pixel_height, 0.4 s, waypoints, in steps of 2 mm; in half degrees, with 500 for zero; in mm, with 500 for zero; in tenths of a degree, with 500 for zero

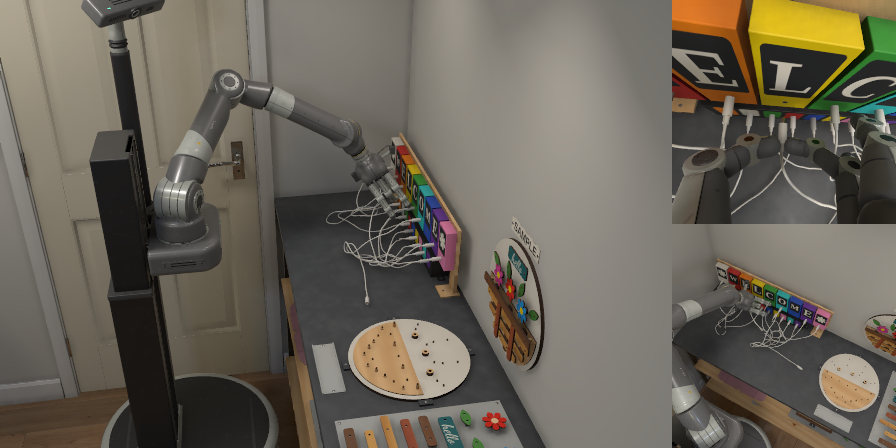R 179 1164 2166, 55 83 0, 16 -10 -98, 4, tips 0 -16 159, 30 95 176, 0 11 161, -30 95 177. Base. Camera 2144, 0 50 86, 100 1 0

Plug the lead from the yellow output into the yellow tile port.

R392197489500500499496t500512492i500495502m500480488r500495502 B500500500
